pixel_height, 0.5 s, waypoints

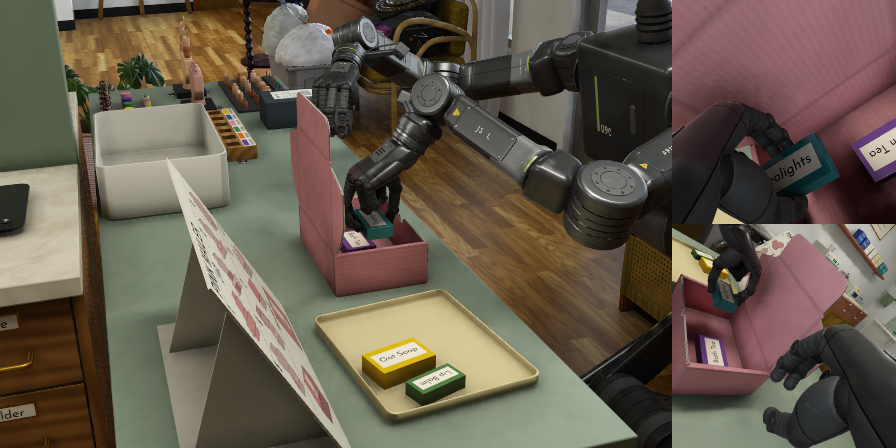R -5 466 1549, -11 93 -36, -26 -37 -89, 25, tips 15 27 124, 24 66 126, 6 67 125, -10 40 67, -21 39 59. L 42 534 1271, -1 100 3, 96 0 27, 39, tips 15 -18 124, 23 -72 125, 7 -72 125, -10 -42 56, -22 -42 51. Base. Camera 636, -1 39 92, 100 3 0

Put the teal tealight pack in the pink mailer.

R339129171501499500501t500500500i500500500m500500500r501501500l500500500 L367256027500500500485t501488498i499506499m500505499r500500500l500500500 B500500500
